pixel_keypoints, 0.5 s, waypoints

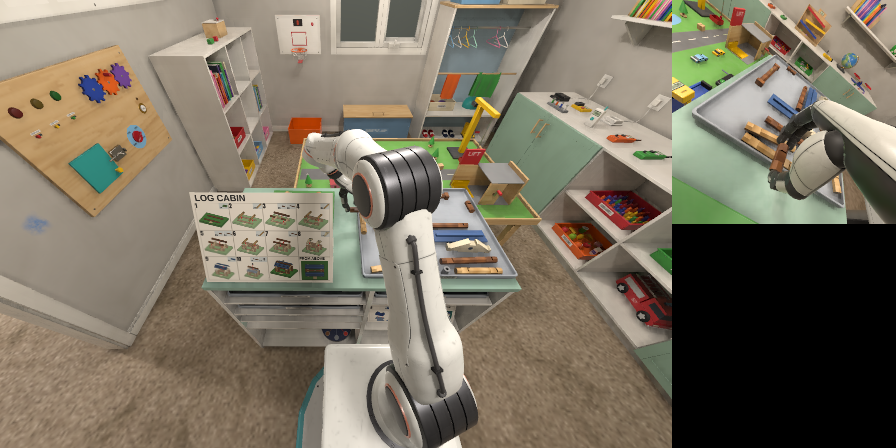R 83 -63 870, 0 67 74, 100 -1 0, 52, tips 21 30 176, 34 103 178, 9 103 177, -14 60 80, -31 60 73. Base. Head 0 48. Camera 692, 0 -67 -74

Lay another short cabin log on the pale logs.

R489433510484470511498470510t501509498i500496499m500496499r500500500l501500500 B500500500 E499500
